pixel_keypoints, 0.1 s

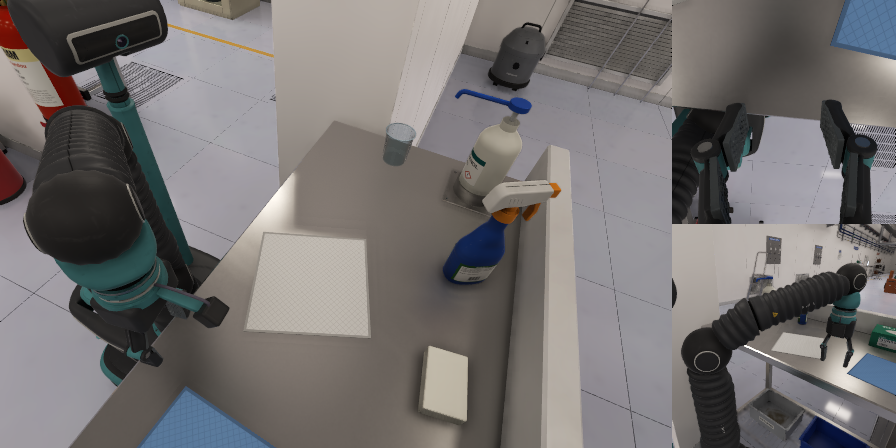R -229 146 468, -10 65 75, -24 72 -65, 56. Camera 1410, 9 -65 -76

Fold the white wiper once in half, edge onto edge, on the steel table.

R349581522381616513359685526
